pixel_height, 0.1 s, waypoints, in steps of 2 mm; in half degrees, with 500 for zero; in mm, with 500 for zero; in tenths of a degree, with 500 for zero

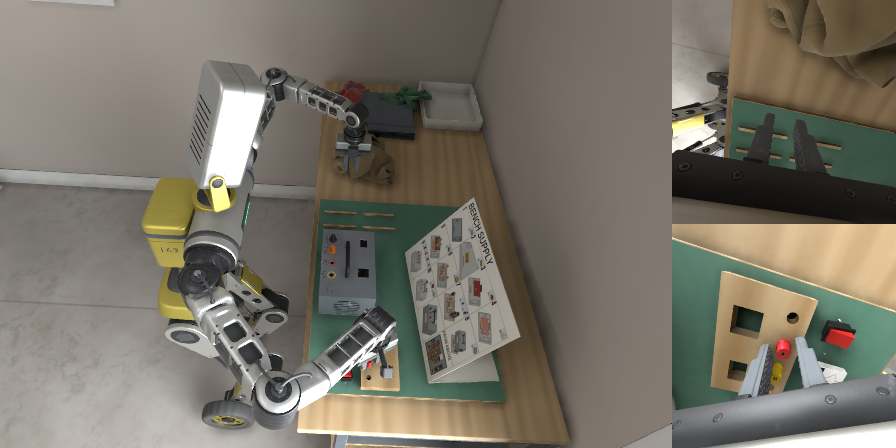R 146 1118 479, 0 100 0, -88 0 -47, 29. L 105 1024 1115, 0 100 0, 100 0 -3, 23. Base. Camera 1988, 4 76 64, 100 -5 0

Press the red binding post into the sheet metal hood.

R368360436500499500471 L350166482500500500500 B500500500
